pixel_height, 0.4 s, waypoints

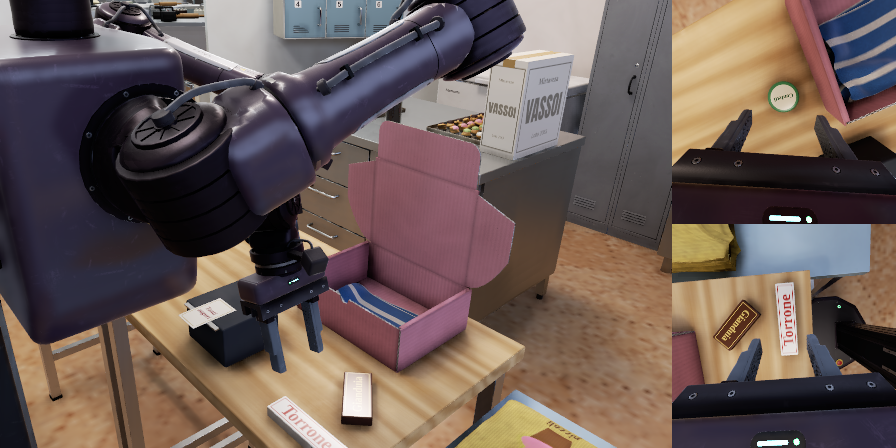R -40 475 623, 19 96 -19, -73 1 -68, 54. L -74 494 1014, 14 99 2, 22 -1 -98, 76. Base. Camera 603, 1 41 91, 100 -3 0

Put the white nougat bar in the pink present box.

R294366106499500500500 L292238107500501500500 B500500500
